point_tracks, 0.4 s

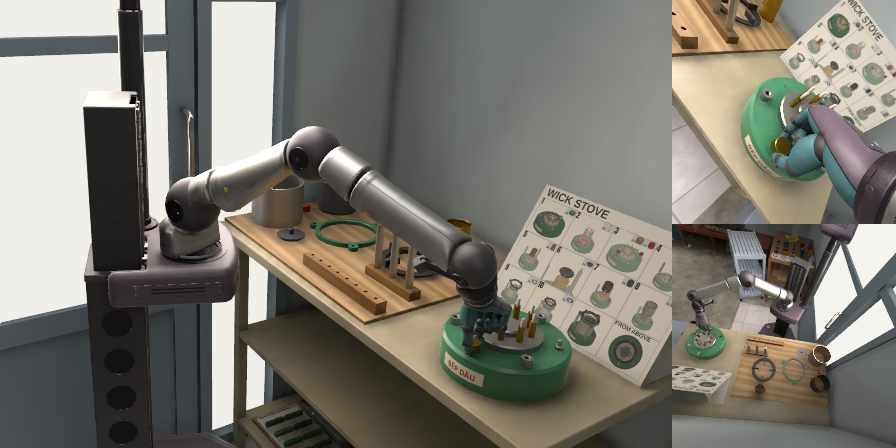R 256 222 1357, -7 93 37, 52 -29 81, 13, tips 16 27 124, 15 65 125, 7 44 71, -10 40 63, -21 40 56. Base. Camera 776, 6 -93 -37
0: (481.0, 284.2, 1.312)
1: (468.8, 345.3, 1.344)
2: (475.1, 338.0, 1.370)
3: (0.016, 0.027, 0.124)
4: (0.015, 0.065, 0.125)
5: (0.007, 0.044, 0.071)
6: (-0.010, 0.040, 0.063)
7: (-0.021, 0.040, 0.056)
base: (0.000, 0.000, 0.000)

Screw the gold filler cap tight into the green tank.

0: (481.3, 284.4, 1.311)
1: (467.0, 341.8, 1.355)
2: (477.5, 342.0, 1.356)
3: (0.017, 0.048, 0.118)
4: (0.018, 0.044, 0.118)
5: (0.007, 0.044, 0.067)
6: (-0.010, 0.040, 0.060)
7: (-0.021, 0.040, 0.054)
